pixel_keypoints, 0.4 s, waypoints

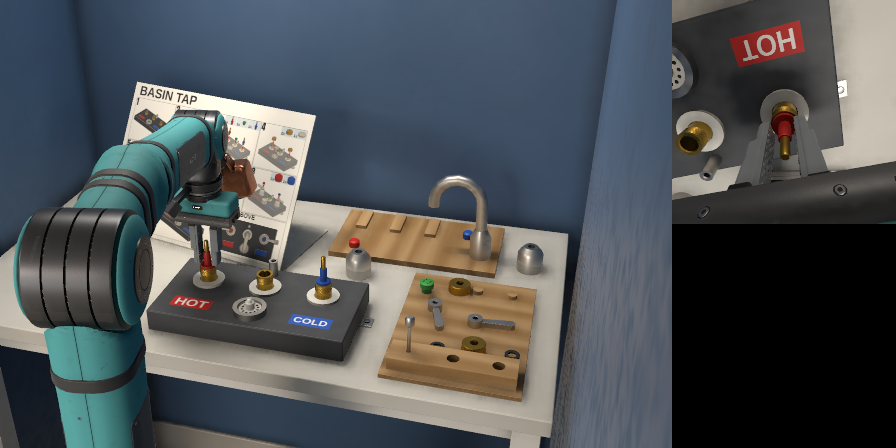R -222 56 1475, 0 88 47, -96 -13 24, 21. Camera 837, 0 -88 -47

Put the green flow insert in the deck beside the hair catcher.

R364414484
